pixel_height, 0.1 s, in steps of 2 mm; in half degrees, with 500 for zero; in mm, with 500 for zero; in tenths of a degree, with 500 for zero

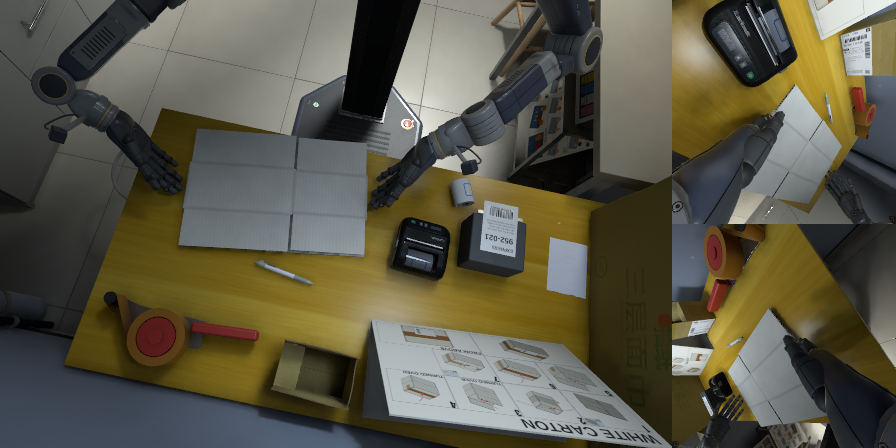R -262 779 379, 100 5 -8, -8 91 -42, 29, tips 56 104 74, 26 143 97, 4 153 102, -18 145 97, -40 123 85. L 127 780 359, -100 4 3, -3 -90 42, 30, tips 55 -104 74, 27 -144 97, 5 -154 102, -18 -145 97, -40 -121 88. Base. Camera 1645, 7 95 29, 100 -7 0

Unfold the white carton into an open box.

R183156429500500501501t500500500i500500501m500501499r500500500l500499500 L365169429500500500501t500500500i500500500m500500500r500500500l499498497 B500500500
